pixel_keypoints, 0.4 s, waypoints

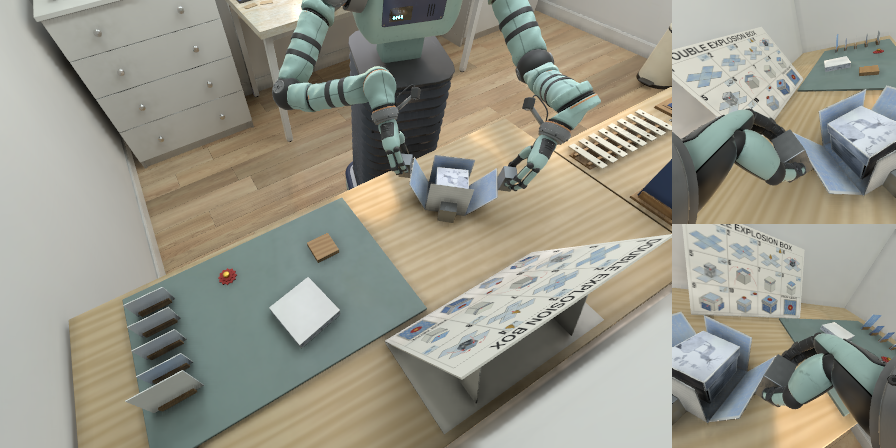R 176 -155 887, 50 63 59, -27 77 -58, 34, tips 14 15 105, 18 62 105, 3 62 105. L 419 -113 838, -41 47 78, 24 -77 59, 34, tips 14 -16 104, 17 -63 105, 4 -63 105. Base. Camera 740, -7 -59 -80

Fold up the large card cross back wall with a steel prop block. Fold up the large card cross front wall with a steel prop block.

R563361502581409500579424510t504527492i499483496m500491497 L695384522655423515655439526t504474492i500517496m500509498 B500500500
